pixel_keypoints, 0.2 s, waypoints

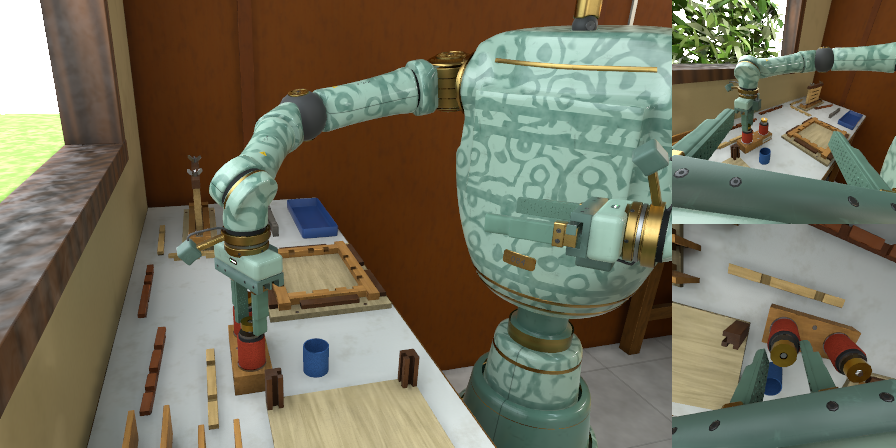R -130 147 772, -1 93 36, -69 -27 67, 37. L 213 -12 607, -81 -16 56, 58 -19 79, 110. Base. Camera 527, 2 -93 -36

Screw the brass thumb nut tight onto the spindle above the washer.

R411533501431645515398635487 L787508500 B500500500
